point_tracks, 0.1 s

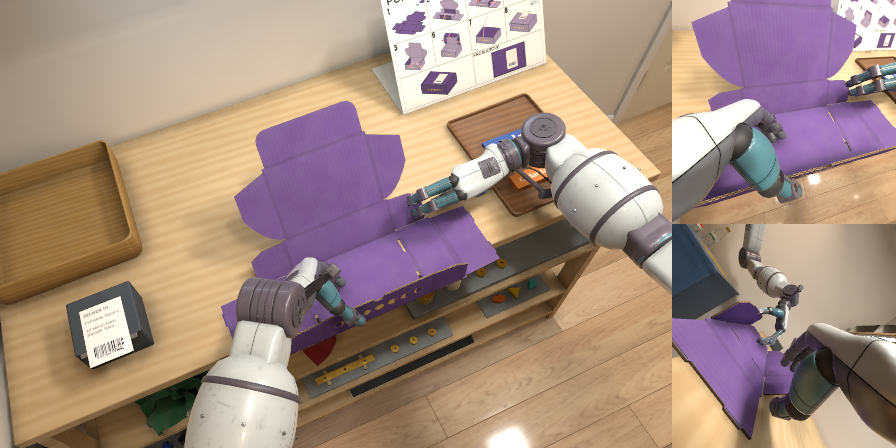R 187 -40 1152, -68 37 63, -61 17 -77, 60, tips 21 18 153, 29 99 155, 6 98 154. L 16 142 1055, 63 45 64, 37 55 -75, 82, tips 22 -6 154, 29 -108 155, 8 -111 153. Base. Camera 1808, -5 -54 -84
0: (477.0, 178.3, 1.077)
1: (436.6, 200.3, 1.183)
2: (417.4, 206.1, 1.121)
3: (0.021, 0.018, 0.153)
4: (0.029, 0.099, 0.155)
5: (0.006, 0.098, 0.154)
10: (300.9, 274.2, 0.978)
11: (354.8, 317.9, 1.017)
12: (333.7, 282.0, 1.093)
13: (0.022, -0.006, 0.154)
14: (0.029, -0.108, 0.155)
15: (0.008, -0.111, 0.153)
base: (0.000, 0.000, 0.000)

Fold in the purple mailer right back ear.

0: (467.1, 179.9, 1.089)
1: (425.1, 199.6, 1.193)
2: (406.9, 205.1, 1.129)
4: (0.029, 0.098, 0.154)
10: (302.3, 277.4, 0.987)
11: (356.2, 321.1, 1.022)
12: (335.6, 286.7, 1.100)
13: (0.021, -0.007, 0.154)
14: (0.030, -0.108, 0.155)
15: (0.006, -0.108, 0.154)
